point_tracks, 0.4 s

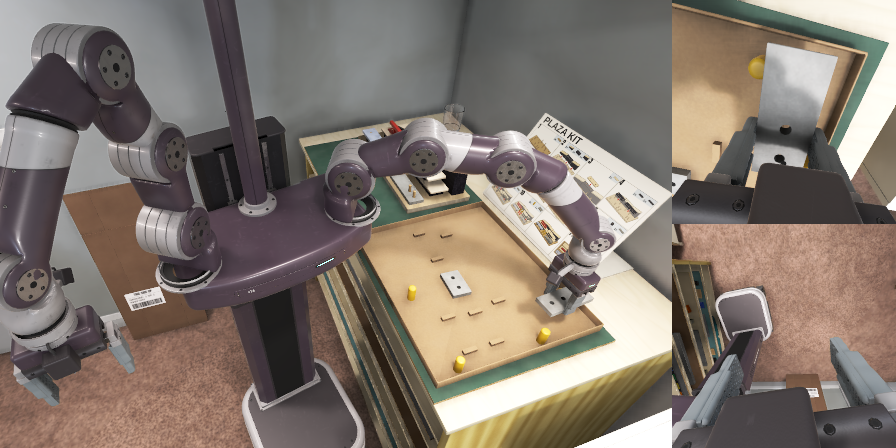R -366 229 610, 2 75 66, -88 33 -34, 94. L 558 189 1018, 3 75 66, 35 61 -71, 54. Base. Camera 919, -2 -75 -66
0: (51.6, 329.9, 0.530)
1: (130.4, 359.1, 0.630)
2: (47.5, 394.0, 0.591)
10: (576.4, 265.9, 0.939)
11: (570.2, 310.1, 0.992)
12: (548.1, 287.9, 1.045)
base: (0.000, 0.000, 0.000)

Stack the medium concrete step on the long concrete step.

0: (52.1, 329.5, 0.531)
1: (130.8, 358.8, 0.630)
2: (47.9, 393.6, 0.591)
10: (545.8, 239.6, 0.990)
11: (541.9, 280.6, 1.048)
12: (521.1, 265.4, 1.089)
